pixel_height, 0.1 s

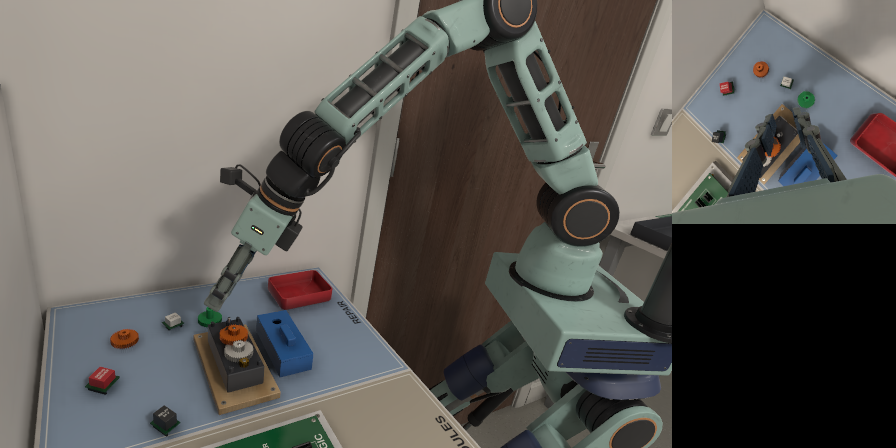R -134 398 608, -43 90 6, 15 1 99, 32. Camera 504, 5 40 92, 99 -11 0

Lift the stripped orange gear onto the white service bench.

R230300112501503500500
